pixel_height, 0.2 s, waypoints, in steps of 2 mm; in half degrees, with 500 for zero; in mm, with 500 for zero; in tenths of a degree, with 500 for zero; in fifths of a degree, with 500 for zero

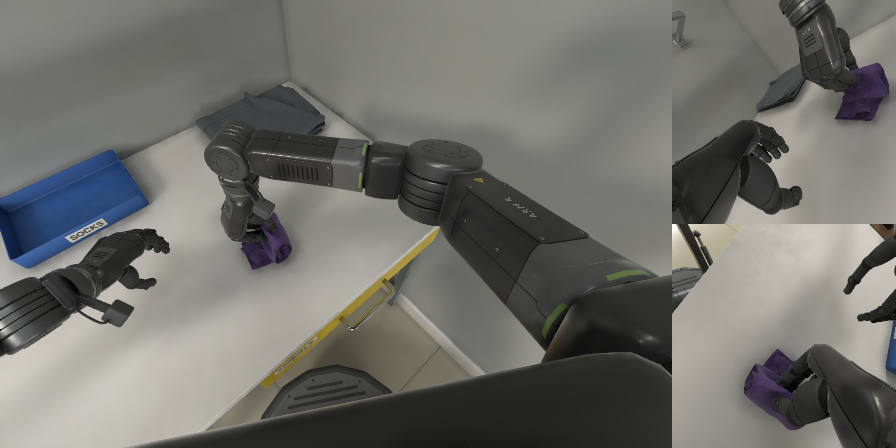R -143 559 348, 41 87 26, -74 49 -46, 5, tips 16 33 125, 20 54 126, 4 52 126, -13 48 122, -27 49 109. L -344 546 266, 5 97 25, -16 26 -95, 48, tips 15 -15 125, 21 -79 125, 4 -78 125, -13 -79 121, -27 -81 109. Base. Head -10 56. Camera 1432, 0 83 55, 100 0 0

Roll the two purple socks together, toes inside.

R258238434510495485495t502525491i500486494m500493496r500500500l500501500 L155264443t500500500i500500499m500501500r500500500l500500500
